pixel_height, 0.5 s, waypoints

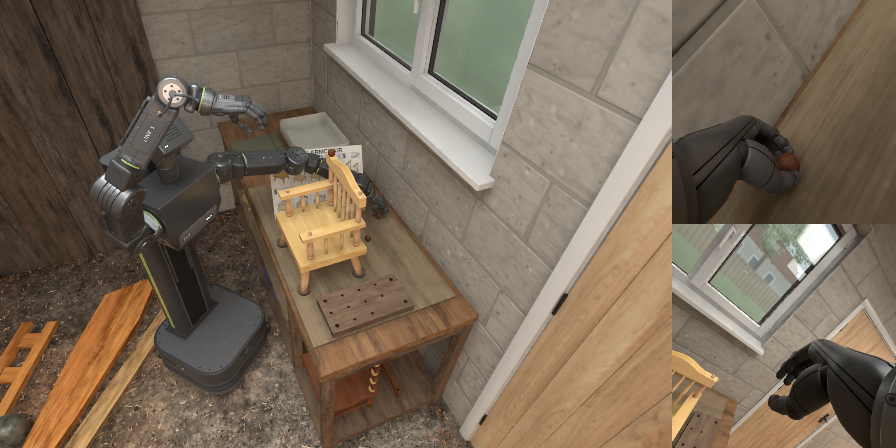R -191 505 899, 47 88 8, 87 -48 15, 21, tips 12 23 104, 18 56 105, 3 57 105, -11 57 102, -23 58 92. L 218 1217 1374, 0 100 0, -100 0 -4, 20, tips 13 -22 105, 20 -54 105, 5 -55 106, -8 -34 54, -18 -33 49. Base. Camera 1243, 1 68 73, 100 -2 0

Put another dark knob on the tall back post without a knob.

R255126738500500500501t500500500i500499500m500500500r500499500l500499500 L379204092500500500485t501491498i499503499m500506497r500500497l501500496 B500500500
